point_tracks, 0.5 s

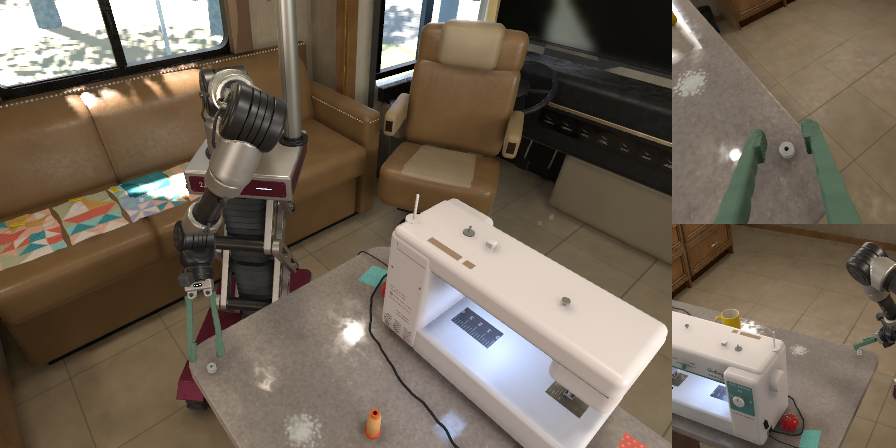R -285 282 950, 15 98 -13, -98 12 -18, 41. Camera 869, 1 -79 -62
0: (199.7, 296.3, 0.965)
1: (219.7, 348.6, 0.955)
2: (191.1, 353.5, 0.944)

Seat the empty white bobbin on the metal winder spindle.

0: (203.9, 304.7, 0.986)
1: (222.8, 356.0, 0.976)
2: (196.3, 360.6, 0.966)
